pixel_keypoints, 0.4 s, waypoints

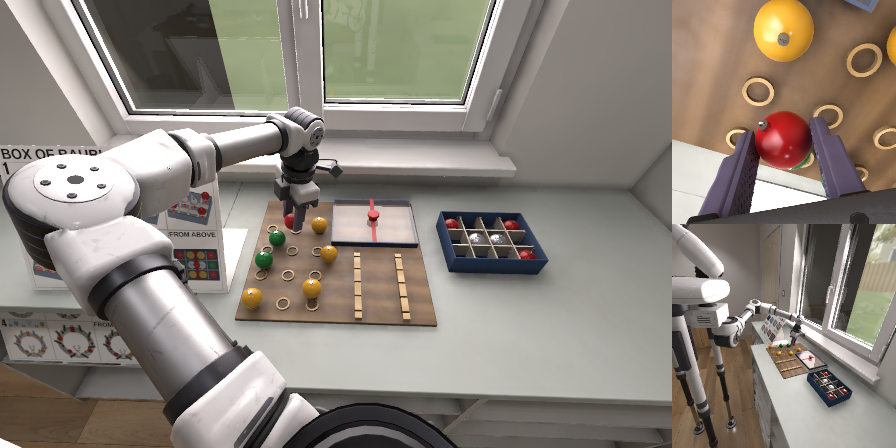R -101 -11 699, -18 73 65, 55 63 -55, 39. Base. Head 16 45. Camera 559, 0 -71 -71

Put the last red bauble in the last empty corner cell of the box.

R442485364444516412457542427 B500500500
